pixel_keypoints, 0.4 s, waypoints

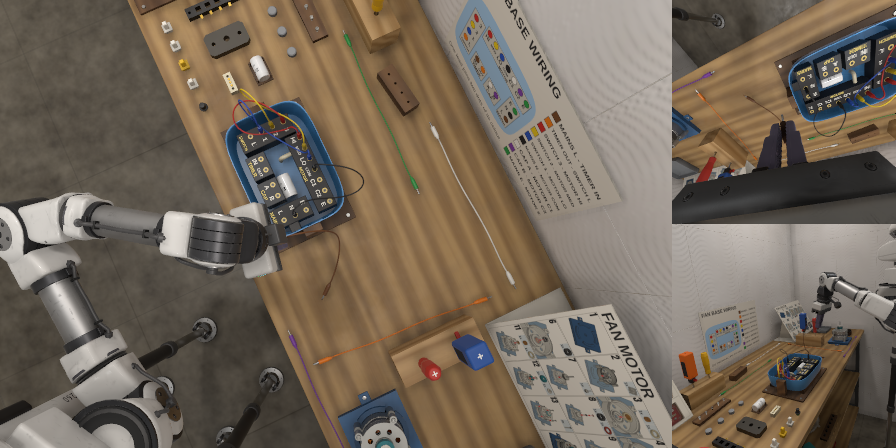R -102 30 856, 26 4 97, -25 -96 10, 8. Base. Camera 1943, 0 -9 -100

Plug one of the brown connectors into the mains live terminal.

R392479580436498555436482554 B500500500
